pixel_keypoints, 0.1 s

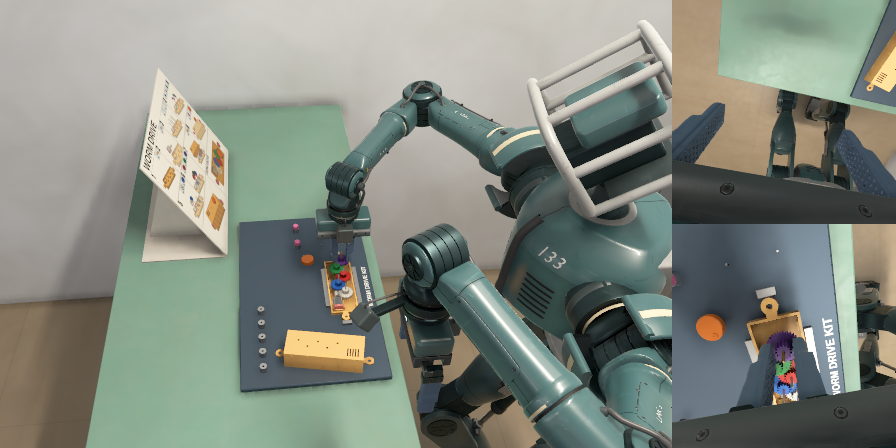R 12 68 1415, -2 75 67, 99 -6 10, 19. L 109 192 876, -2 75 66, -11 -66 74, 110. Base. Camera 1047, 2 -75 -66

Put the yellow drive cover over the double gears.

R506471488496535488513533489 L589622500 B500500500
